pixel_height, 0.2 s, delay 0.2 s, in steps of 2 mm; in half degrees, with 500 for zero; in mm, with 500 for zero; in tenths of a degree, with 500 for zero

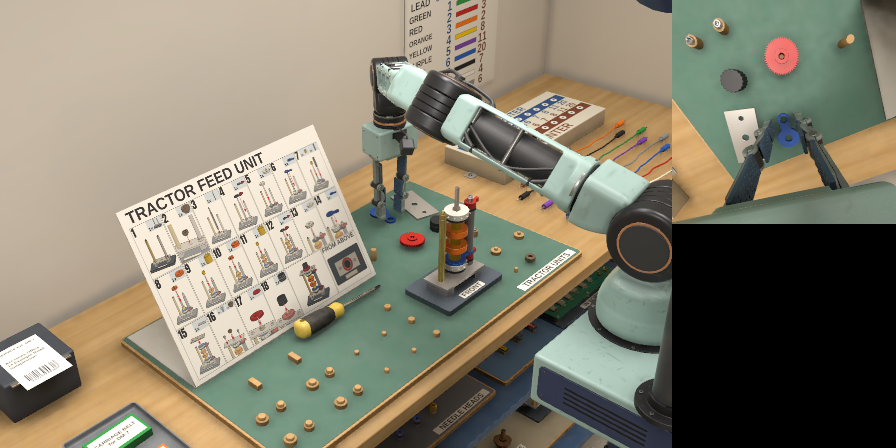R 76 899 1558, 0 100 -1, -81 -1 -58, 36. Base. Camera 1748, -2 52 86, 100 4 0

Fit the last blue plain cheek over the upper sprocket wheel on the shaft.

R390210417500501500500
